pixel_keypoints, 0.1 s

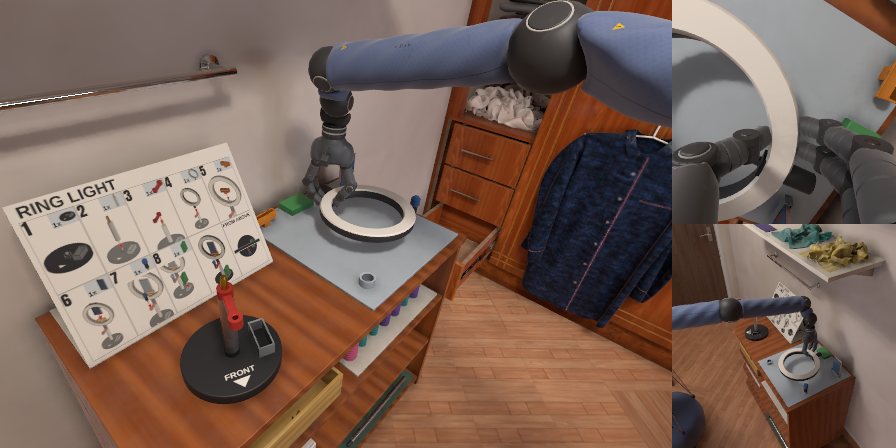R -20 -71 1044, -8 82 56, -95 -24 21, 23, tips 0 -23 175, 15 22 177, -15 23 177. Base. Camera 617, 7 -83 -56

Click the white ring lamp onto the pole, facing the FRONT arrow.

R496394494497457496488454493t500535482i500473489m500470488 B500500500
